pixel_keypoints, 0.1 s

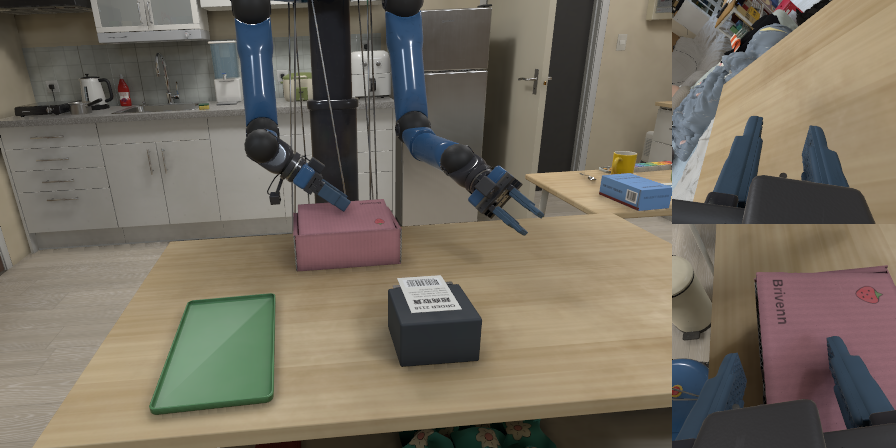R 13 -54 1098, 82 55 19, 8 22 -97, 66. L 374 -7 911, 44 61 -66, -59 75 30, 34. Base. Camera 1247, -4 -94 -35

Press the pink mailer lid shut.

R463429497503464500506478509 L642455489671528496689497488 B500500500
